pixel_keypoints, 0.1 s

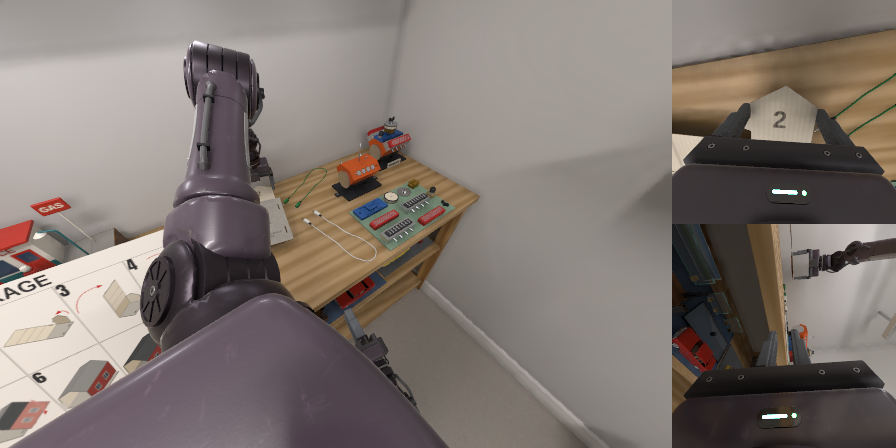R 35 239 581, -40 -66 63, 0 -69 -73, 19. L -291 -131 844, -5 59 80, 93 -27 25, 95. Base. Head 53 47. Camera 590, 0 -69 -73

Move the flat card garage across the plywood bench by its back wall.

R536709501512640501513631501 L426399505446434501419443505 B500500500 E499500
